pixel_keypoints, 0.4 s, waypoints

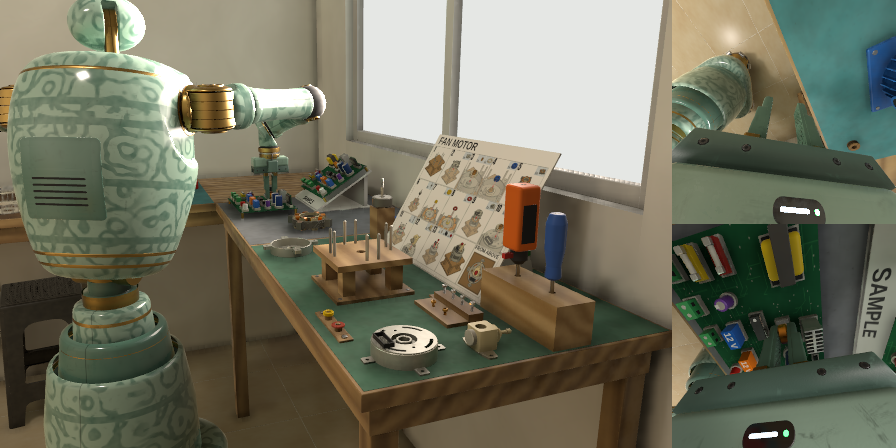R -209 -95 1831, 1 97 24, 94 -9 33, 11. L -713 -126 1762, 1 97 24, 33 -23 92, 32. Base. Camera 389, -1 -97 -24

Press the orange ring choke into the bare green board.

R433397499428453498441452500 L266380499276436500264440500 B500500500
